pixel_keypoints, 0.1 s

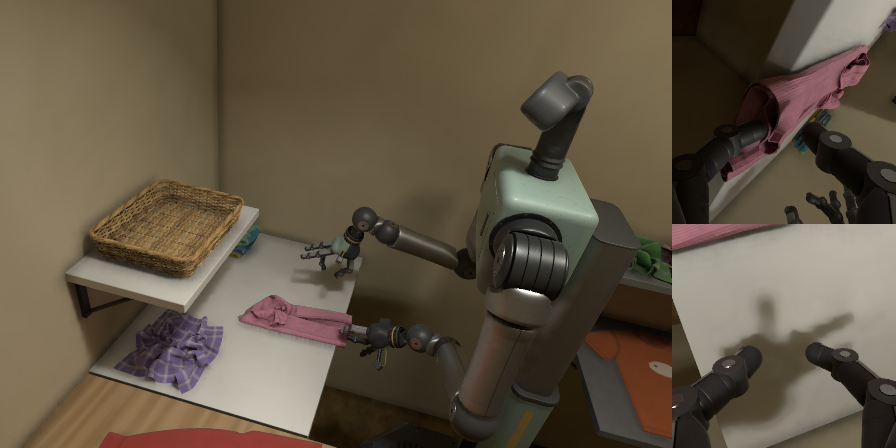R -16 151 1485, -44 71 55, -87 -49 -6, 31, tips 0 -25 145, 23 102 129, 0 23 147, -23 102 129. L 36 337 1367, -85 9 52, -47 -57 -68, 25, tips 0 22 145, 23 -99 132, 0 -20 146, -23 -102 129. Base. Camera 1833, 13 -84 -53

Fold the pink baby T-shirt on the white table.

R511530500502573500486560500t500500500i500499500m500500500r500500500 L546666499508660501514667497t500499500i500496496m500500500r500500500 B500500500
